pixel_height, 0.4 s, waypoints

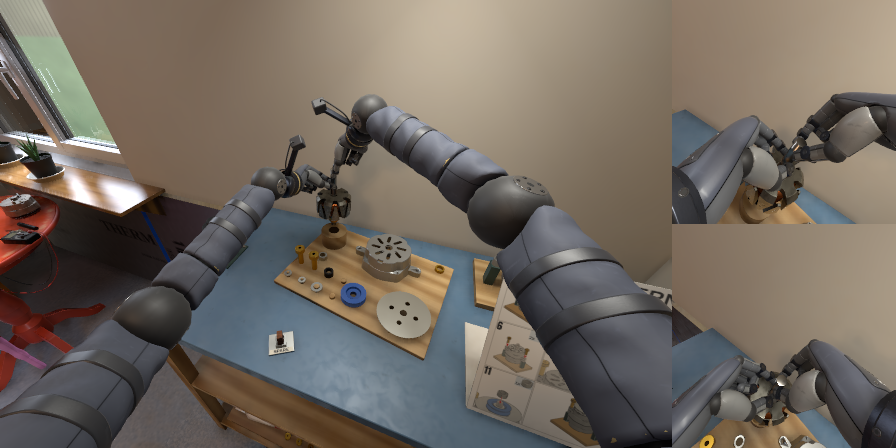R -4 326 658, -34 94 2, 9 1 100, 3, tips 15 34 124, 16 59 126, 6 45 62, -10 42 56, -22 42 51. L -12 361 656, 81 50 29, 34 -1 -94, 2, tips 13 -35 123, 16 -59 125, 7 -45 63, -10 -43 56, -22 -41 51. Base. Camera 582, 0 61 80, 100 0 0

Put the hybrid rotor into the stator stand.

R334169264500500500497t506536481i509461477m500500500r500500500l500500500 L331181230501500500498t508467483i507534481m500500500r500499500l500499500 B500500500
